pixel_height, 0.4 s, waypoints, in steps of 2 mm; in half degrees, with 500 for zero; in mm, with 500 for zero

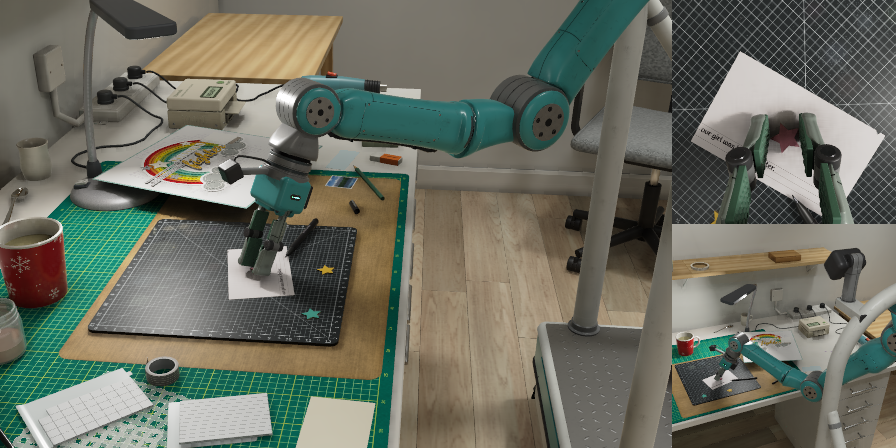R -116 574 1033, -33 90 -28, -64 0 77, 25. Camera 1344, 0 45 90, 100 0 0

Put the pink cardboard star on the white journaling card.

R256260385500500500508
